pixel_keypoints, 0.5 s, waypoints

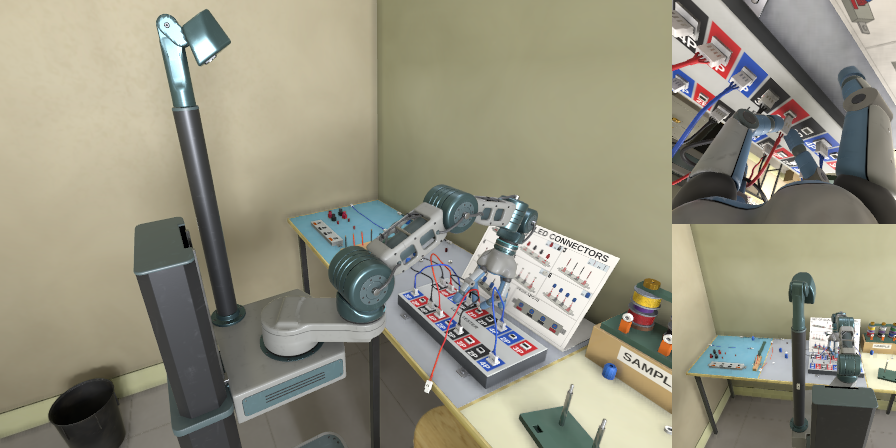R 419 224 1057, -33 92 21, 41 34 -85, 8, tips 0 -14 157, 97 0 155, 0 13 157, -97 0 156. Base. Camera 731, -5 -91 -40

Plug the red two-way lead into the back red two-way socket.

R658562503639615499644620505t500506497i500500500m500490495r500500500 B500500500
